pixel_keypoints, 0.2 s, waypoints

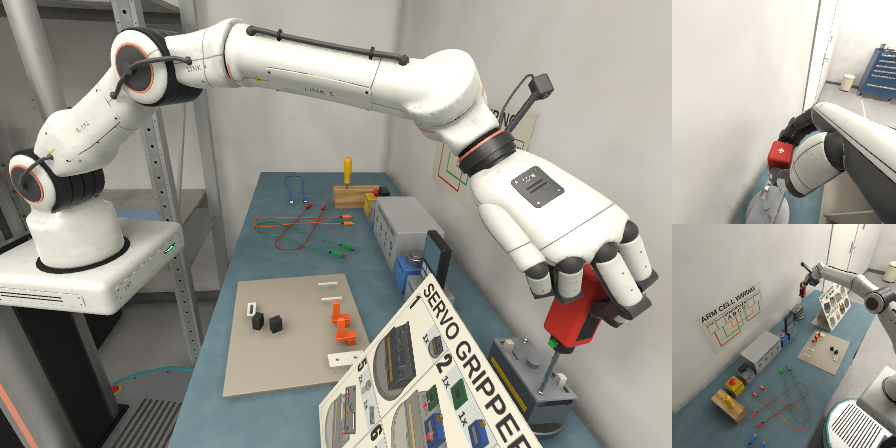R 307 76 408, 50 72 49, 24 42 -87, 36, tips 22 38 176, 34 95 177, 10 96 177, -14 61 79, -31 59 72. Base. Camera 518, 4 -90 -44

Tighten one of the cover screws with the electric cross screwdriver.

R729489506730580490760610522t504525493i498488497m499484494r500500500l501500500 B500500500
